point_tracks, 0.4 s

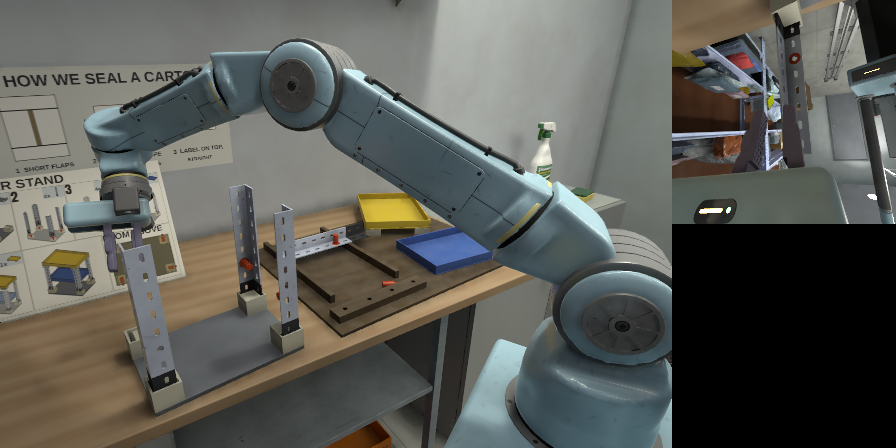R -285 51 584, 22 94 -25, 90 -10 42, 20. Base. Camera 480, -1 -93 -38
0: (124.4, 180.8, 0.614)
1: (116.6, 261.3, 0.576)
2: (147.7, 257.5, 0.592)
base: (0.000, 0.000, 0.000)

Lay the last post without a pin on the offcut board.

0: (107.6, 205.5, 0.594)
1: (116.4, 288.0, 0.559)
2: (147.4, 279.0, 0.580)
